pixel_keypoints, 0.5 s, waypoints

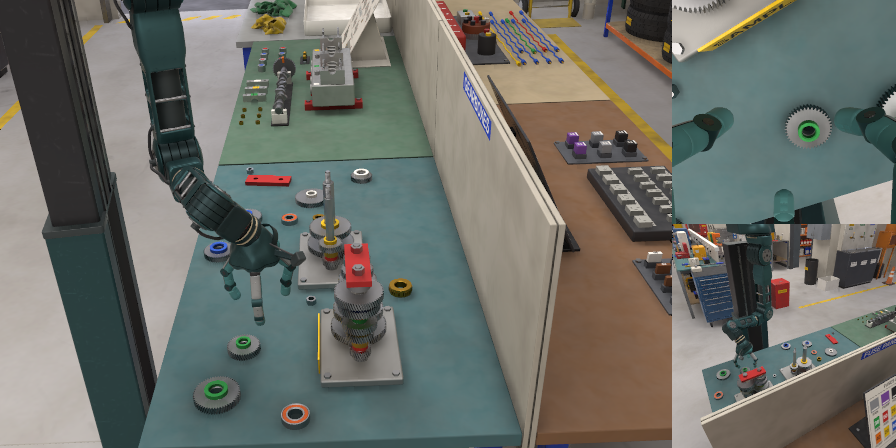R -143 143 1371, 4 84 54, -83 33 -46, 90, tips 0 -53 153, 46 27 152, -46 27 152. Base. Camera 914, -4 -87 -50

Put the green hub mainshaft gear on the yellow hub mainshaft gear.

R369638425409706421344734429t500500500i500500500m499500500 B500500500
